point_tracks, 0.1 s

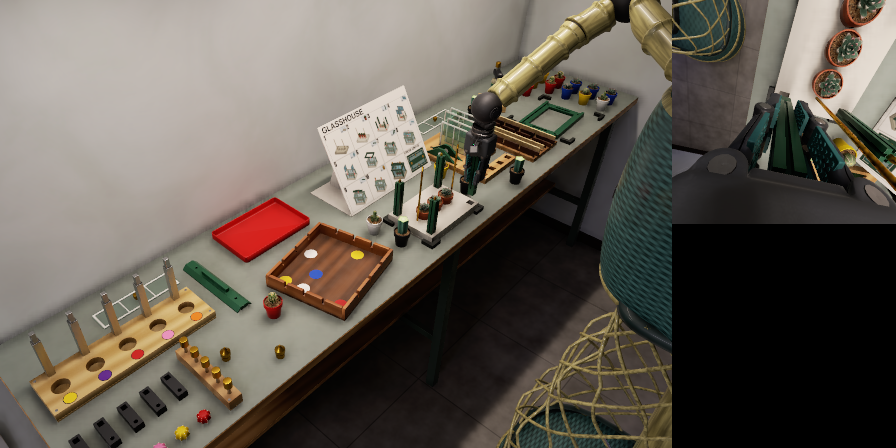R 431 -152 1802, 0 78 62, -72 -43 55, 19. Base. Camera 1134, 0 -79 -62
0: (479.7, 140.4, 1.727)
1: (479.1, 176.6, 1.791)
2: (468.4, 171.6, 1.813)
base: (0.000, 0.000, 0.000)

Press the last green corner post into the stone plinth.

0: (479.7, 143.0, 1.733)
1: (476.3, 177.8, 1.803)
2: (470.9, 175.2, 1.814)
